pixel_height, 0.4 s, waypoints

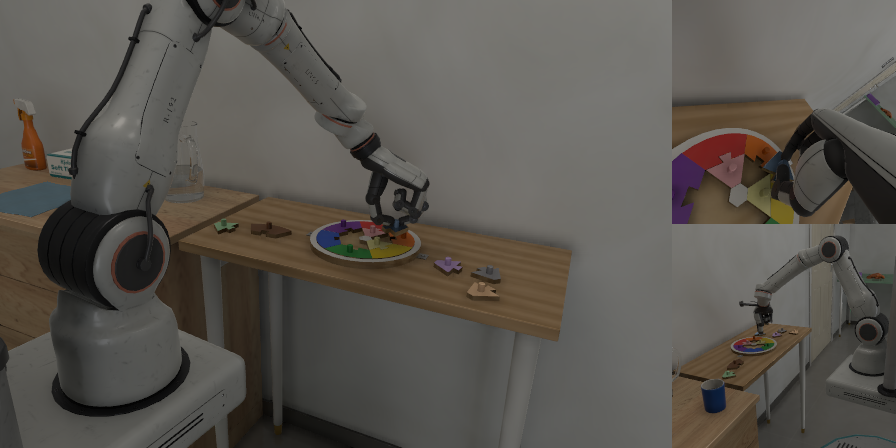R 144 412 1088, 1 100 0, 99 -1 15, 0, tips 24 51 154, 26 79 156, 9 64 89, -15 61 79, -31 59 72. Base. Camera 469, 1 35 94, 100 -2 0

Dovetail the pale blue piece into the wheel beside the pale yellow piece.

R354225051499517501500t501505497i501493496m500500500r500500500l501499501 B500500500
